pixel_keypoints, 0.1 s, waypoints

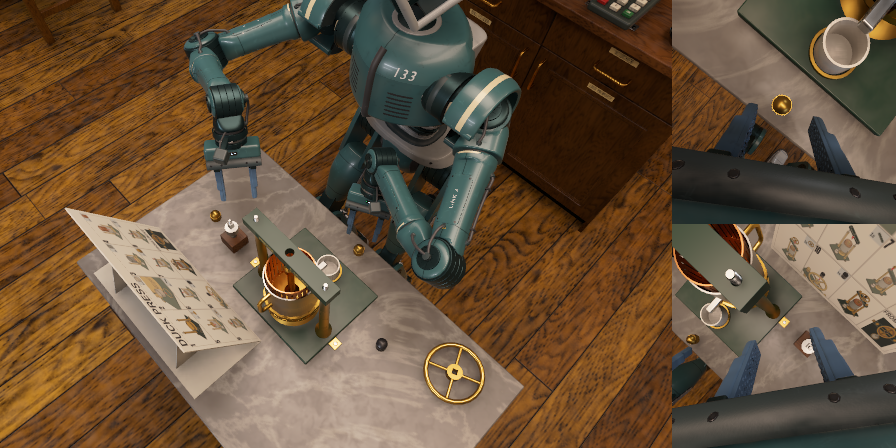R -210 -67 1104, 1 82 58, -98 11 -14, 55. L 67 21 1290, -18 80 58, -95 -30 12, 56. Base. Camera 1178, 4 -51 -86

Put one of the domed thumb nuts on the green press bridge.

R395382554414456545380452553 L536453501510504502541519501 B500500500
